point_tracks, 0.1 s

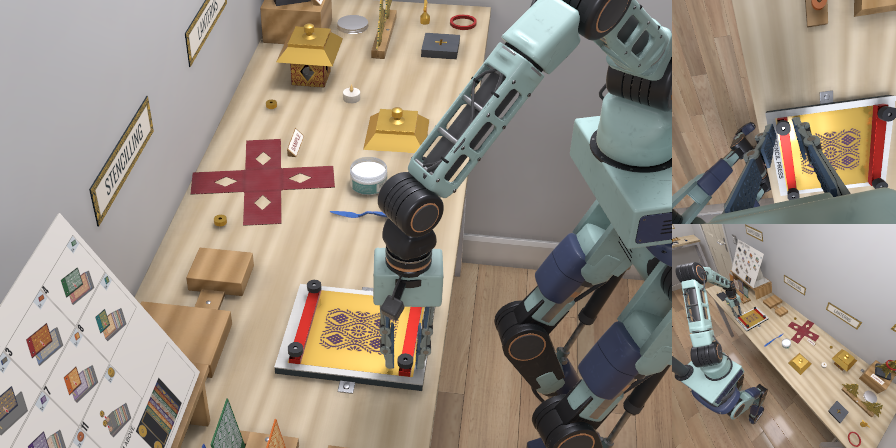R 103 192 1521, 2 78 63, -100 -2 5, 32. Base. Camera 1157, -3 -78 -63
0: (406.3, 292.9, 1.445)
1: (421.8, 352.6, 1.519)
2: (386.8, 351.7, 1.522)
base: (0.000, 0.000, 0.000)

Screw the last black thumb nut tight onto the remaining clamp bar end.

0: (406.3, 293.3, 1.445)
1: (421.3, 350.3, 1.523)
2: (387.1, 355.0, 1.517)
